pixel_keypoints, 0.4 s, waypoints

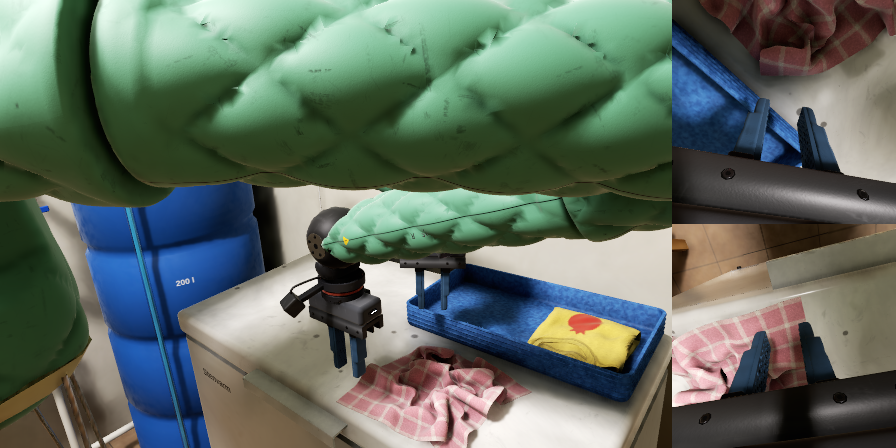R 21 217 718, 9 95 30, -71 -15 69, 29. L 175 140 836, 7 96 28, -98 1 21, 29. Base. Camera 504, -10 -95 -31

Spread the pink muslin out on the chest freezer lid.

R505631517524740517501723516 L598548486587642485614638496 B500500500
